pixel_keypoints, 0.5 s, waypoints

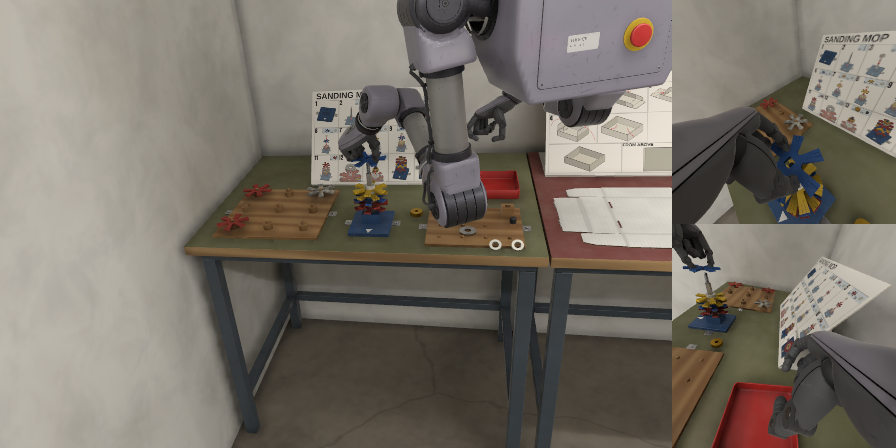R 430 -235 1561, -7 99 12, -86 -12 50, 20, tips 15 22 108, 23 71 109, 5 44 74, -11 40 66, -27 38 59. L 78 -169 1393, 33 65 69, 82 16 -54, 18, tips 15 -23 124, 22 -67 125, 5 -45 62, -12 -43 56, -28 -40 51. Base. Camera 1494, -10 -88 -47

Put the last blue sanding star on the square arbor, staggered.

R651314500653378502642377499t500500500i500501500m500500500r500500500l500500500 L518363516533419516526418509t503484496i498516495m500500500r500500500l500500500 B500500500
